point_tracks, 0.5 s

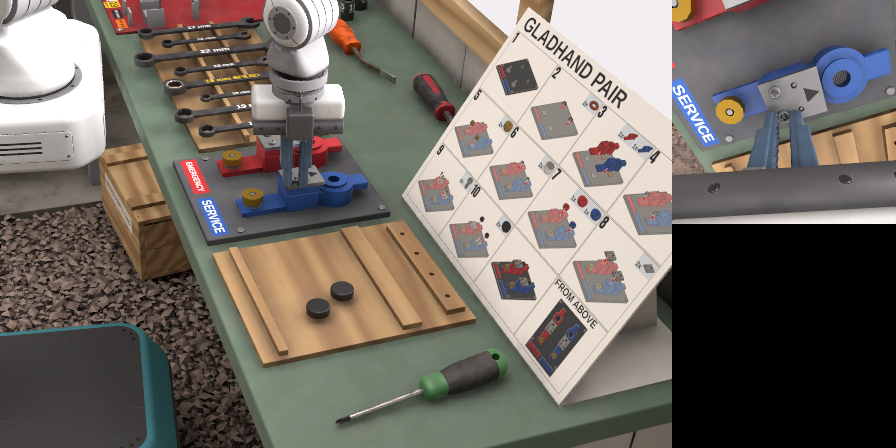R -52 -62 1329, -5 82 57, 99 -2 12, 9. Base. Camera 775, 5 -82 -57
0: (297.0, 91.2, 1.261)
1: (282.8, 174.9, 1.328)
2: (305.6, 174.4, 1.331)
base: (0.000, 0.000, 0.000)

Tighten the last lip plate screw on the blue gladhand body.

0: (292.8, 91.1, 1.260)
1: (275.3, 170.0, 1.336)
2: (305.9, 179.2, 1.321)
